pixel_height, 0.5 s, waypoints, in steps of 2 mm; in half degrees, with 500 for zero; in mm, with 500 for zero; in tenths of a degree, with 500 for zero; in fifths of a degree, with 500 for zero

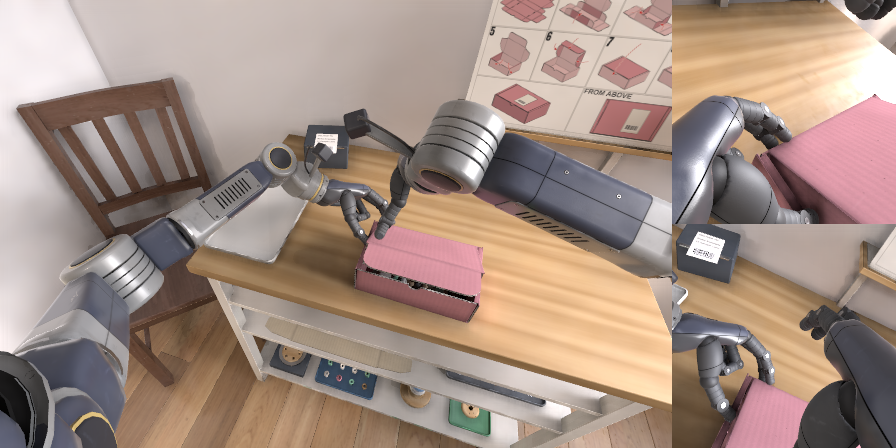R 90 366 400, -24 96 12, 35 -3 94, 96, tips 15 -36 106, 21 129 107, 4 130 108, -13 131 105, -31 125 83. L 81 485 450, 54 60 -59, -66 -13 -74, 64, tips 17 -8 125, 24 -87 125, 6 -88 126, -10 -41 65, -21 -39 58. Base. Head 12 46. Camera 1336, 0 72 69, 100 0 0

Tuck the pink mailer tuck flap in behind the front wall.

R386204485489496505500t500500500i500501500r500500500l500499500 L371224427500500500502t498502500i500500501m500502500r500500502l500500501 B500500500
